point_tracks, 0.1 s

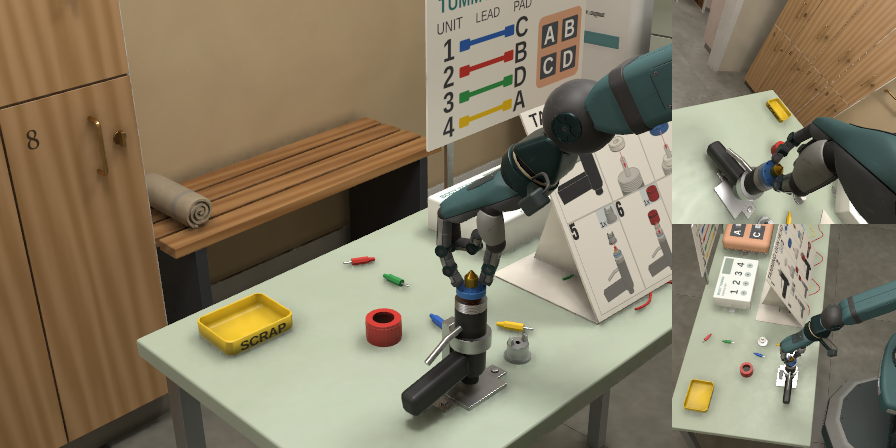R 156 58 1098, 5 90 44, -81 -22 54, 4, tips 5 33 125, 25 60 125, 7 44 70. Camera 704, -5 -90 -44
0: (471.4, 178.3, 1.046)
1: (479.3, 276.2, 1.092)
2: (460.9, 271.1, 1.105)
3: (0.005, 0.033, 0.125)
4: (0.025, 0.060, 0.125)
5: (0.007, 0.044, 0.070)

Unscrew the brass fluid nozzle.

0: (471.3, 178.2, 1.046)
1: (481.5, 276.7, 1.090)
2: (458.7, 270.3, 1.106)
3: (0.016, 0.031, 0.124)
4: (0.015, 0.062, 0.125)
